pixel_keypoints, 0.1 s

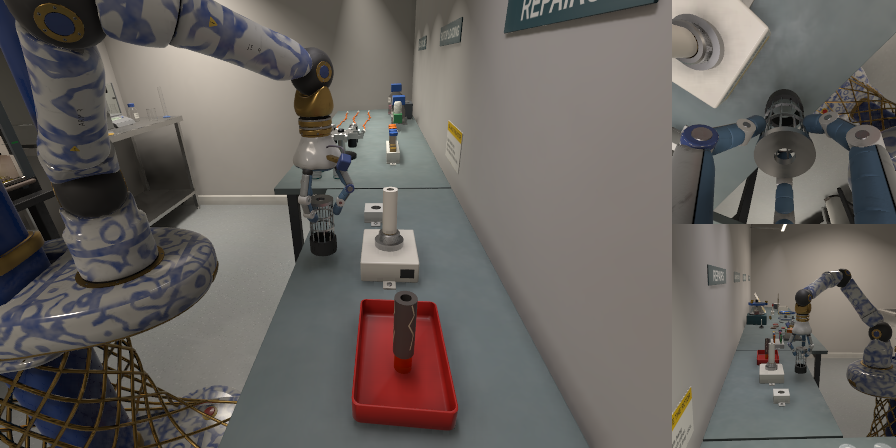R -30 -29 668, 5 90 43, -100 6 -2, 43, tips 0 -29 145, 26 15 146, -25 15 146. Camera 388, -5 -90 -44

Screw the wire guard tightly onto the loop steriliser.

R478338456495434460470436460t500524489i469483482m530482482
